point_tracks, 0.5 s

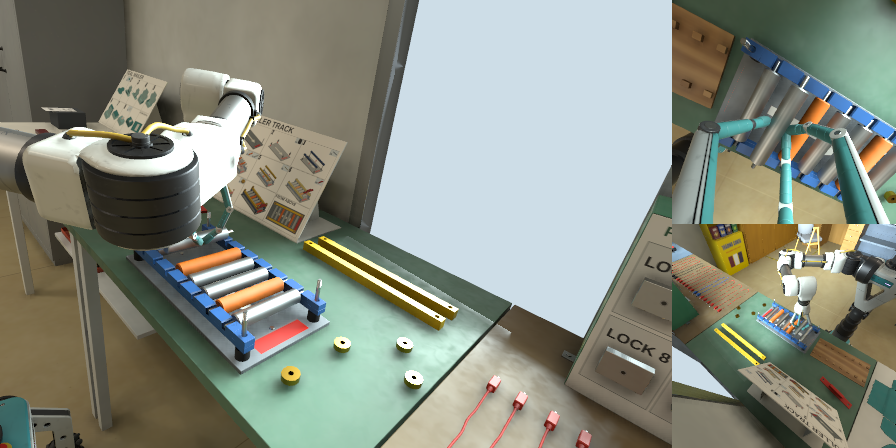R -281 31 789, -16 91 38, 73 37 -57, 18, tips 0 -29 199, 4 7 197, -5 7 197. Base. Camera 453, 16 -91 -38
0: (201.3, 183.1, 0.744)
1: (194.8, 234.5, 0.800)
2: (204.4, 241.6, 0.778)
3: (0.000, -0.029, 0.199)
4: (0.004, 0.007, 0.197)
5: (-0.005, 0.007, 0.197)
base: (0.000, 0.000, 0.000)

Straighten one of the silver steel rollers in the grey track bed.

0: (202.1, 194.0, 0.754)
1: (196.9, 245.5, 0.805)
2: (202.6, 249.9, 0.792)
3: (0.000, -0.011, 0.194)
4: (-0.007, -0.004, 0.191)
5: (0.006, -0.004, 0.191)
